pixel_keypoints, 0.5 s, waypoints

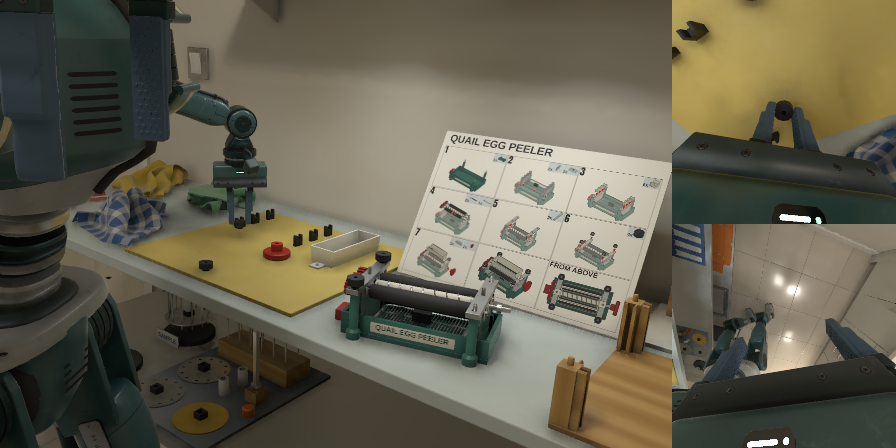R -126 -48 359, -4 96 28, -16 27 -95, 110. L -208 -13 1425, -4 95 30, -98 2 -19, 24. Base. Camera 1304, 4 -96 -28

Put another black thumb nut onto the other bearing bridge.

R257085501 L445408437441496435448493441 B500500500
